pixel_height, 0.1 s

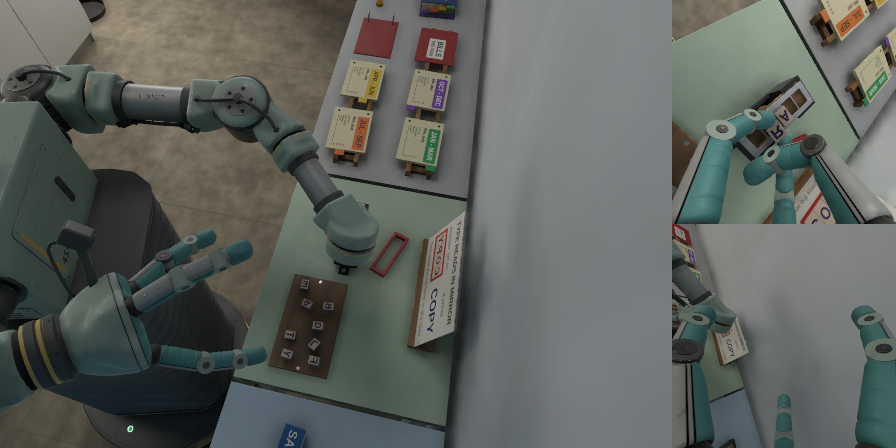R -107 431 187, 86 20 48, 52 -32 -79, 142, tips 0 -82 147, 71 41 147, -71 41 147. L 32 839 503, 3 80 60, 27 -58 77, 28, tips 0 -28 102, 17 -9 146, -17 -9 146. Camera 959, 0 86 51, 100 0 0

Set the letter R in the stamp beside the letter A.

R230282528500500500500 L350223115500500500485t500500500i493500498m507500498
